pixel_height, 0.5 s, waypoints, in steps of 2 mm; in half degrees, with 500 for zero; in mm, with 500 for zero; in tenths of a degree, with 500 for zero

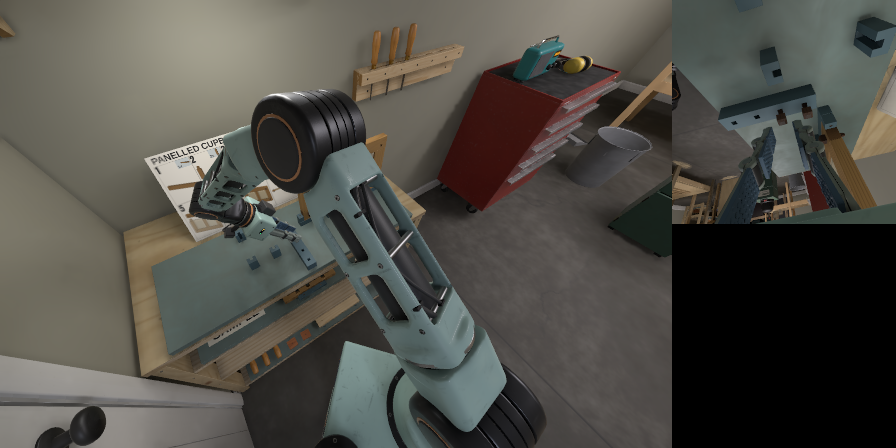R -137 598 433, 47 83 30, -55 0 84, 29. Base. Camera 1524, 0 79 62, 100 0 0

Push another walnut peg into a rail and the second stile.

R293235454500500500500 B500500500
